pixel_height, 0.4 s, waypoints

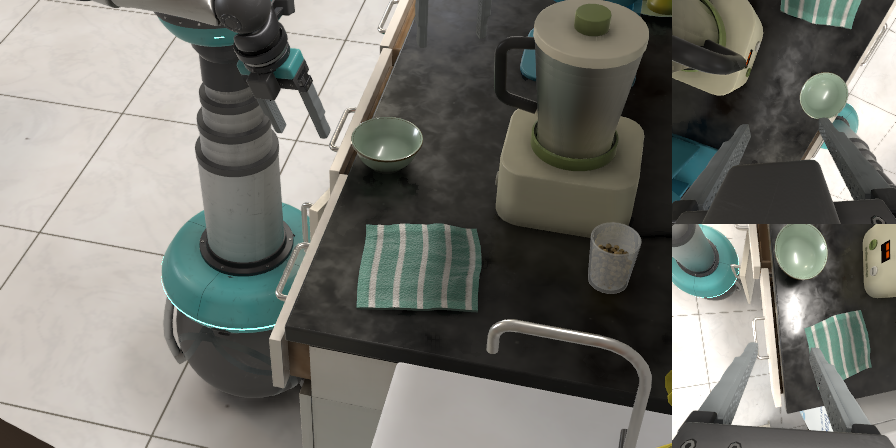R -67 940 1248, 27 95 16, 88 -18 -43, 60. L 152 893 1404, 0 100 0, -97 0 -24, 80. Camera 1130, -1 67 74, 100 2 0

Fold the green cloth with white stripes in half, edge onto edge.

R331166143519551484500 L451032236
